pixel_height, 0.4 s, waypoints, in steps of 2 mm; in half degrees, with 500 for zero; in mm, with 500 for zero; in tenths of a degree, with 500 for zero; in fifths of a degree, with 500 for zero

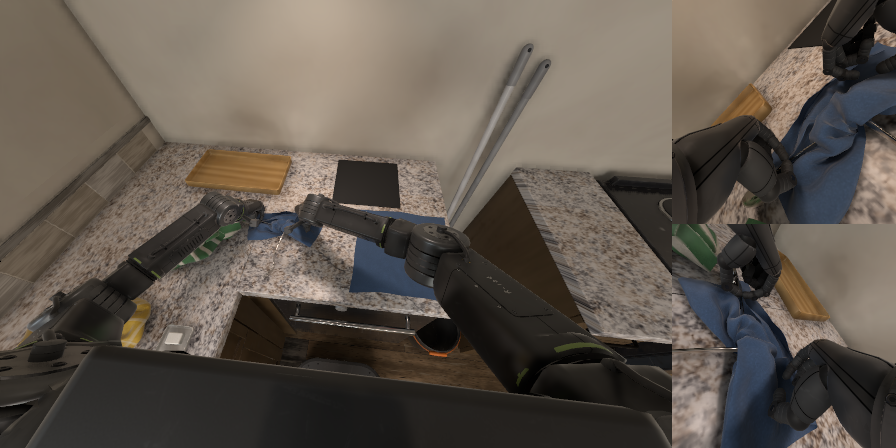R -105 614 433, 0 100 -1, -44 0 90, 7, tips 15 25 90, 15 53 91, 5 36 62, -8 34 55, -18 33 50. L -254 610 447, 0 100 0, -24 0 -97, 0, tips 15 -31 92, 16 -43 91, 5 -38 54, -8 -35 49, -18 -35 44. Base. Head 6 54. Camera 1540, 0 81 58, 100 0 0

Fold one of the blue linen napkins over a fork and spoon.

R304227455500500500501t500501500i500500500m500500501r500500500l500500500 L259220465500500500501t500494497i501504497m500500500r500501501l501501500 B500500500
